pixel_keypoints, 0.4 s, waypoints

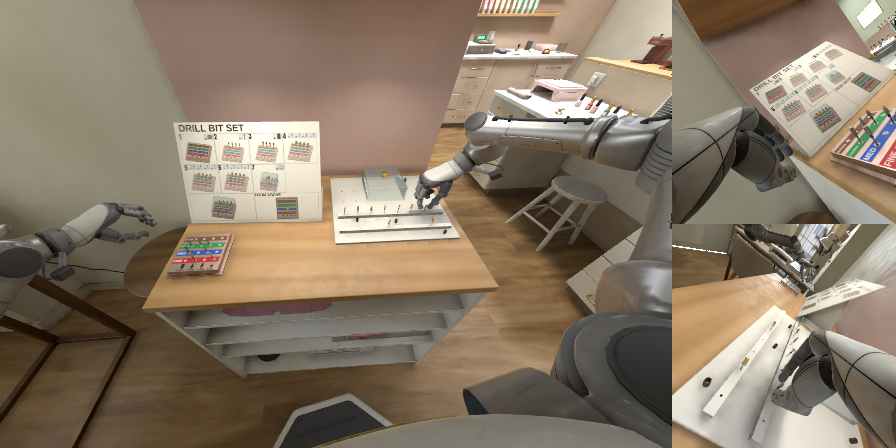R 290 -61 725, -7 71 70, -100 0 -9, 6, tips 16 35 134, 17 66 136, 6 47 80, -11 43 71. L -518 11 611, 21 20 96, -30 95 -13, 15, tips 16 -35 134, 24 -66 136, 6 -66 135, -11 -67 131. Base. Head -14 45. Camera 517, 0 -70 -71

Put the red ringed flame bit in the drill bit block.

R603423500590471499585471500t501505500i500495500m500500499r500500500 L255490499309511501312497499t500501501i500500500m500500501r500499500 B500500500 E501500
